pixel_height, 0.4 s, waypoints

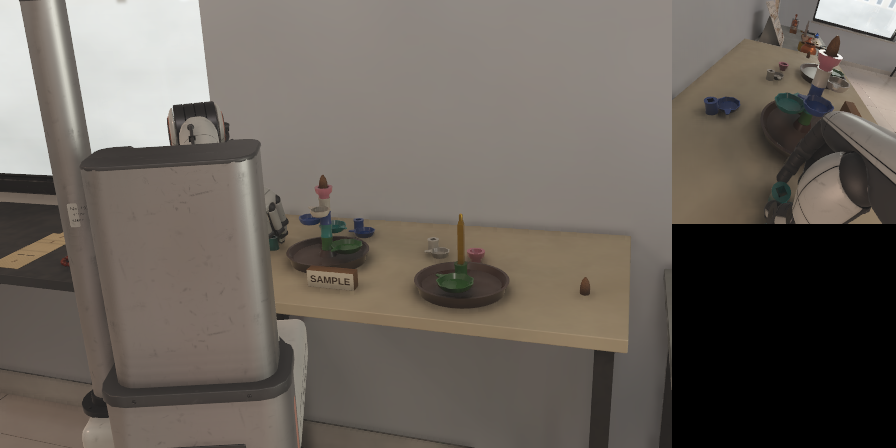R -199 632 1783, 20 93 30, 82 0 -57, 12, tips 21 42 176, 22 89 178, 9 62 105, -14 58 94, -30 56 84. Camera 668, -2 32 95, 100 6 0

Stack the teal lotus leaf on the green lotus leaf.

R272234037500500500488t501513497i502486496m500500496r500500496l501500497
